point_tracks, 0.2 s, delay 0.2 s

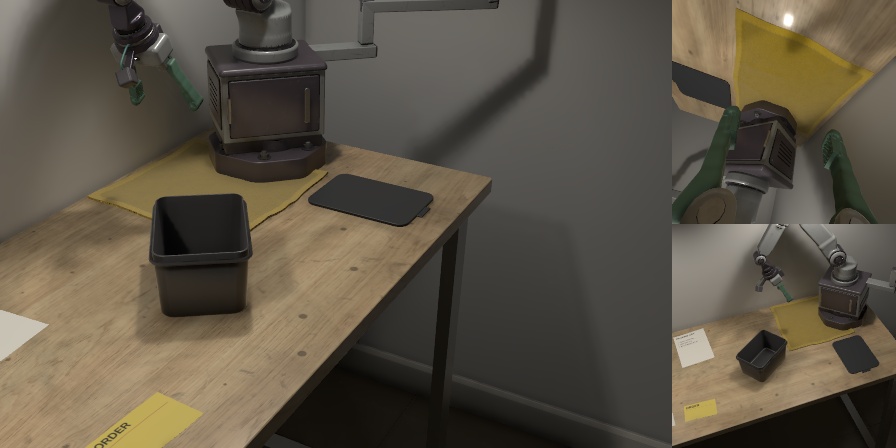R -281 -208 1484, 22 64 73, -91 -14 39, 100. Camera 1585, 2 -88 -47
0: (137.2, 39.7, 1.396)
1: (195.7, 100.3, 1.460)
2: (135.0, 94.4, 1.507)

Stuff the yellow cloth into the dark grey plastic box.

0: (154.4, 87.2, 1.488)
1: (213.7, 140.0, 1.542)
2: (170.0, 123.3, 1.614)
